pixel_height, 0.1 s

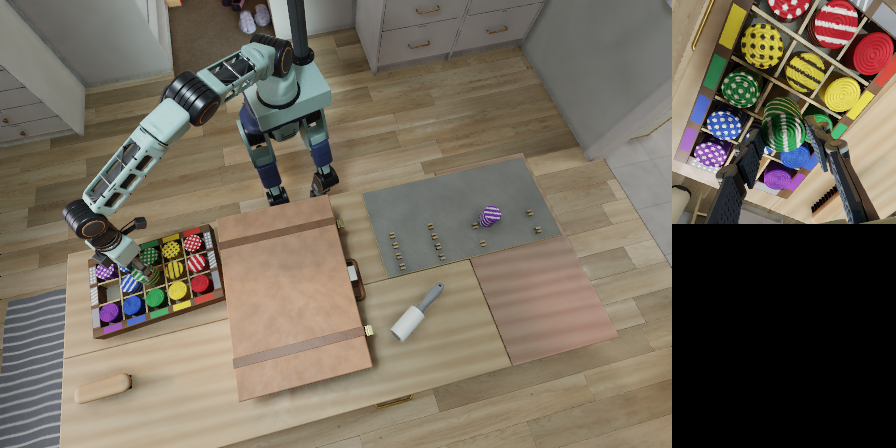R -570 973 252, -8 99 -15, 90 0 -44, 53. Base. Camera 1116, -1 93 37, 100 1 0

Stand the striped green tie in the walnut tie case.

R139269143500500500496 B500500500
